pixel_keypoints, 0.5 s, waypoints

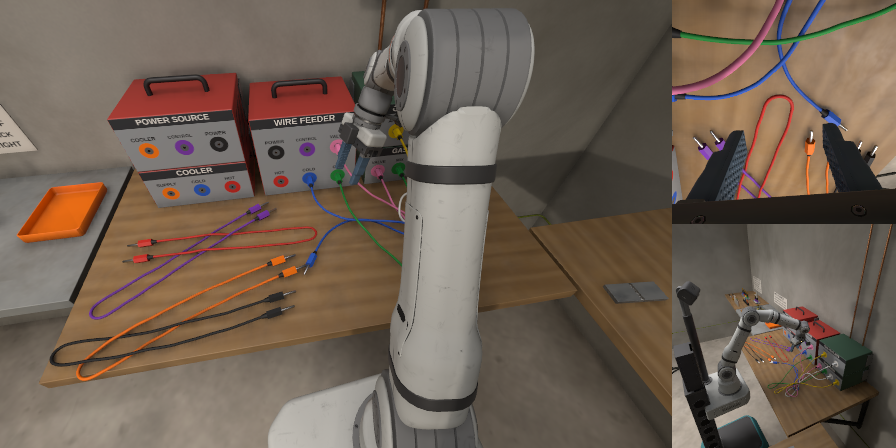R 27 -125 730, -31 76 57, 48 64 -60, 58. Base. Head -15 47. Camera 624, 0 -69 -73

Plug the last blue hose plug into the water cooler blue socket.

R499369479477438462507454489 B500500500
